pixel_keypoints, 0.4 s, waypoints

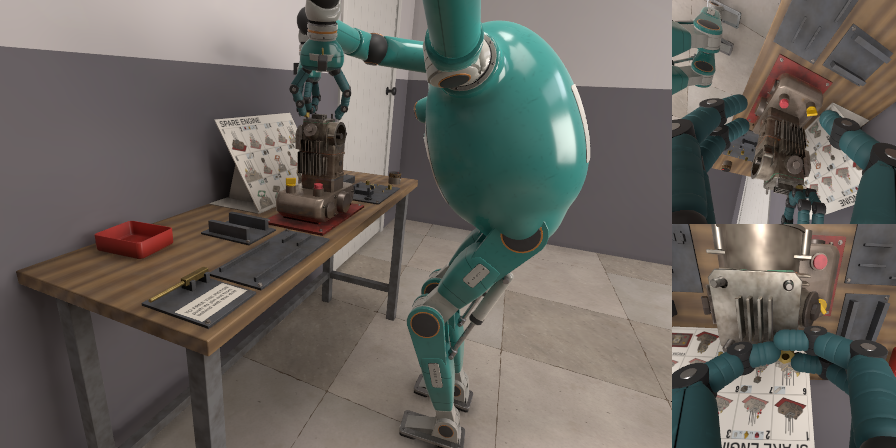R -75 -306 1127, -4 94 34, -34 30 -89, 1, tips 0 -11 130, 12 1 128, -12 13 131. L -34 -253 897, -4 82 57, -100 -4 -2, 63, tips 0 41 145, 12 -39 147, -12 -39 147. Base. Camera 1063, 4 -94 -33

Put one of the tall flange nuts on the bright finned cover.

R471266497473336490469335504t500504497i500501500m500494497 L485243500463328500503330500t500500500i500499500m500500500 B500500500
